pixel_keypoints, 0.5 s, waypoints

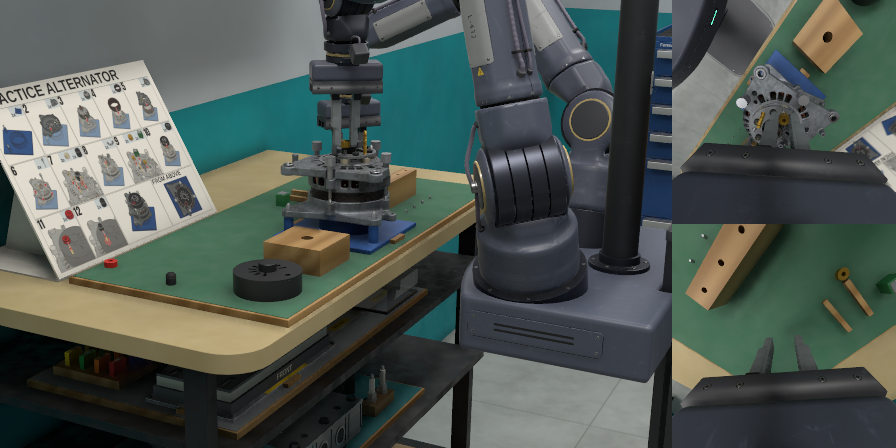R 24 -114 2117, 0 96 28, -93 10 -35, 30. L 15 -138 1784, -1 96 28, -99 3 -13, 15. Base. Camera 547, 1 -96 -28

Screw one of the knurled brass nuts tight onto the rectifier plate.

R512315500 L509264501501376502514376501 B500500500
